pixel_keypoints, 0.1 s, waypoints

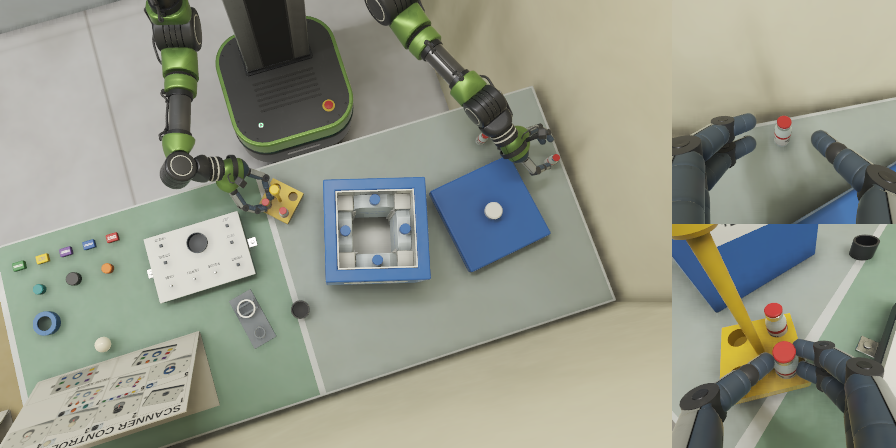R -184 -59 1323, 63 54 56, -59 80 -12, 17, tips 0 -17 145, 12 16 146, -12 18 146. L 531 -181 1304, 84 10 53, -3 99 -15, 50, tips 0 34 145, 12 -33 147, -12 -33 147. Base. Camera 1350, 1 -15 -99

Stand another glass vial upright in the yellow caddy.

R394423501431459500426470502t500507497i500495498m500493498 L676379500707414500706370500t500500500i500499500m500499500 B500500500
